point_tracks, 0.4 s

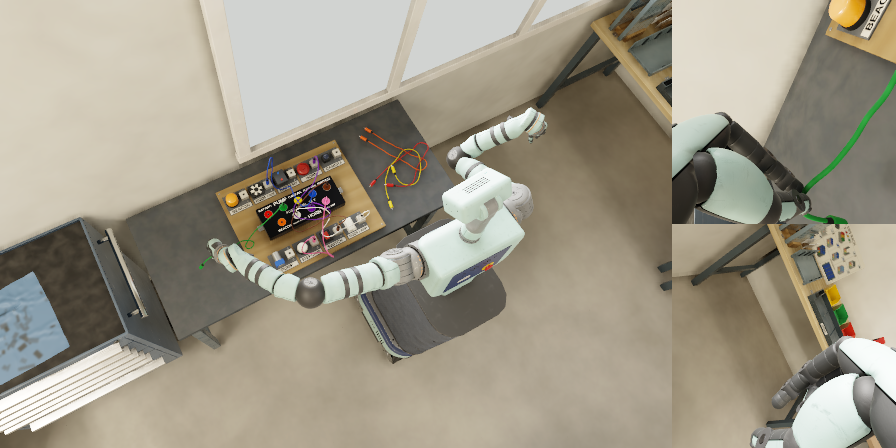R 757 -326 1914, 9 52 85, 79 -56 26, 11, tips 13 23 104, 13 55 105, 5 37 62. L -432 108 1757, -39 48 79, 50 83 -25, 0, tips 13 -32 105, 14 -44 106, 6 -38 53. Base. Camera 2694, 7 -33 -94
0: (541.8, 115.4, 1.812)
1: (530.7, 139.5, 1.910)
2: (536.2, 135.4, 1.918)
3: (0.013, 0.023, 0.104)
4: (0.013, 0.055, 0.105)
5: (0.005, 0.037, 0.062)
10: (218.9, 238.3, 1.663)
11: (213.0, 256.2, 1.755)
12: (210.4, 251.4, 1.760)
13: (0.013, -0.032, 0.105)
14: (0.014, -0.044, 0.106)
15: (0.006, -0.038, 0.053)
base: (0.000, 0.000, 0.000)

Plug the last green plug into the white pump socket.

0: (541.9, 115.4, 1.812)
1: (530.7, 139.5, 1.910)
2: (536.2, 135.4, 1.918)
4: (0.013, 0.056, 0.105)
10: (231.5, 240.7, 1.746)
11: (225.1, 257.7, 1.838)
12: (222.7, 253.1, 1.843)
13: (0.014, -0.047, 0.099)
14: (0.017, -0.027, 0.099)
